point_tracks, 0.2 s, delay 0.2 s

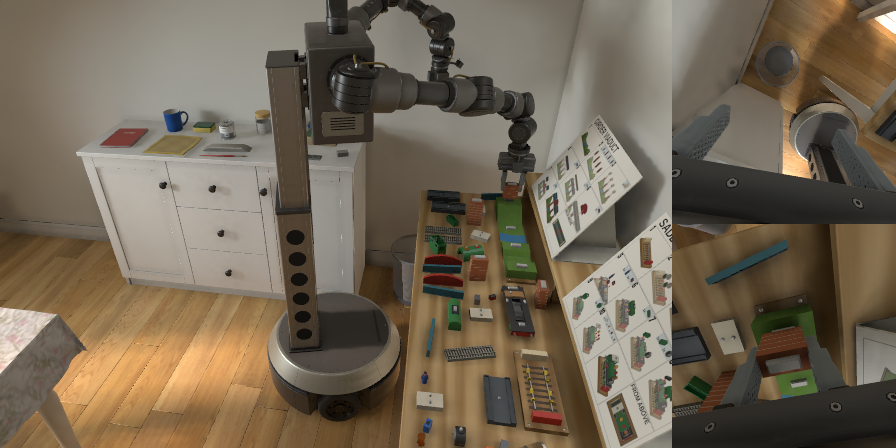R 600 -125 1658, 2 84 54, 98 8 -17, 45. L 413 -508 1974, 3 84 54, 7 54 -84, 110. Base. Camera 1716, -3 -84 -54
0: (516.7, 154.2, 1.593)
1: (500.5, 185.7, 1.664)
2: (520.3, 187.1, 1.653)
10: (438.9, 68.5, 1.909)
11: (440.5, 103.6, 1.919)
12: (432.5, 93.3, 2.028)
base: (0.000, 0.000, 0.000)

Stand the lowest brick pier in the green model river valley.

0: (516.2, 157.6, 1.602)
1: (501.8, 189.0, 1.672)
2: (518.5, 190.0, 1.662)
10: (438.9, 68.4, 1.908)
11: (440.5, 103.5, 1.918)
12: (432.5, 93.2, 2.027)
